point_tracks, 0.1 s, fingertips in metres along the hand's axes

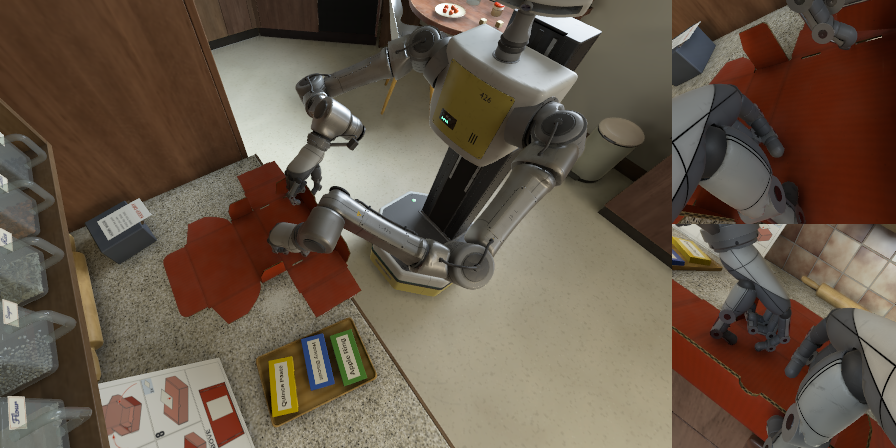R -86 -70 845, -4 74 67, -70 46 -55, 26, tips 15 21 122, 17 79 123, 7 47 81, -11 44 71. L -121 66 829, 1 49 87, 92 34 -20, 15, tips 16 -29 120, 18 -73 121, 7 -47 79, -11 -43 70. Base. Camera 1647, 0 -52 -85
0: (303.3, 160.7, 0.764)
1: (310.5, 194.9, 0.857)
2: (298.2, 201.6, 0.832)
3 thumb: (0.015, 0.021, 0.122)
4 index: (0.017, 0.079, 0.123)
5 middle: (0.007, 0.047, 0.081)
6 ring: (-0.011, 0.044, 0.071)
10: (284.2, 226.0, 0.724)
11: (296.8, 249.1, 0.825)
12: (285.3, 244.6, 0.832)
13 thumb: (0.016, -0.029, 0.120)
14 index: (0.018, -0.073, 0.121)
15 middle: (0.007, -0.047, 0.079)
16 ring: (-0.011, -0.043, 0.070)
base: (0.000, 0.000, 0.000)

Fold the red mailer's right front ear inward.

0: (298.2, 159.6, 0.749)
1: (307.8, 193.4, 0.844)
2: (295.7, 200.7, 0.821)
3 thumb: (0.015, 0.022, 0.122)
4 index: (0.017, 0.079, 0.124)
10: (284.5, 227.8, 0.730)
11: (298.5, 251.1, 0.830)
12: (284.8, 245.7, 0.839)
13 thumb: (0.015, -0.024, 0.122)
14 index: (0.017, -0.078, 0.123)
